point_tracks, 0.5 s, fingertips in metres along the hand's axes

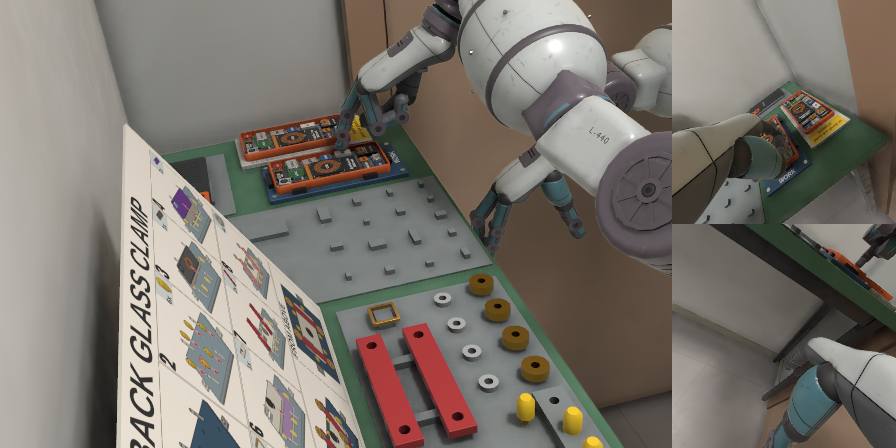R 307 22 1262, 20 81 54, -98 19 8, 119, tips 21 -14 152, 30 130 154, 6 130 154. L 87 -120 1146, 11 84 53, 99 -16 4, 0, tips 45 -96 117, 40 -136 150, 7 -50 81. Base. Camera 1407, -11 -84 -54
0: (524.9, 172.3, 1.196)
1: (575.0, 228.5, 1.256)
2: (486.8, 245.6, 1.267)
3 thumb: (0.021, -0.014, 0.152)
4 index: (0.030, 0.130, 0.154)
5 middle: (0.006, 0.130, 0.154)
10: (389.2, 59.1, 1.082)
11: (402.6, 137.8, 1.146)
12: (388.8, 139.9, 1.145)
13 thumb: (0.045, -0.096, 0.117)
14 index: (0.040, -0.136, 0.150)
15 middle: (0.007, -0.050, 0.081)
base: (0.000, 0.000, 0.000)

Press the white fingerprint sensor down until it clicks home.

0: (525.4, 172.5, 1.197)
1: (575.5, 228.7, 1.257)
2: (487.3, 245.8, 1.267)
5 middle: (0.006, 0.130, 0.155)
10: (392.6, 62.7, 1.091)
11: (405.2, 140.2, 1.156)
12: (391.7, 142.7, 1.154)
14 index: (0.040, -0.135, 0.149)
15 middle: (0.007, -0.050, 0.080)
